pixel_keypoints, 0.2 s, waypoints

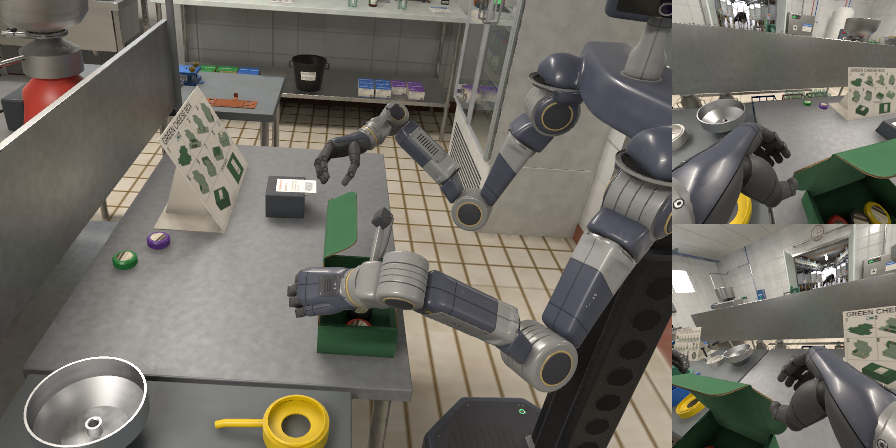R 0 -107 1294, -18 91 -36, -96 -25 -15, 29, tips 15 25 124, 21 69 125, 4 69 125, -12 69 122, -27 72 109. L -27 115 976, -4 28 96, 100 7 2, 29, tips 15 -24 124, 21 -69 125, 4 -69 126, -12 -69 122, -27 -71 109. Base. Camera 840, 6 -85 -53

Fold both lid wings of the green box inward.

R502365496507438504484433506t501500500i500500500r500500500 L485577500499598500468595500t500500501i500500500m500500500r500499500l500500500 B500500500
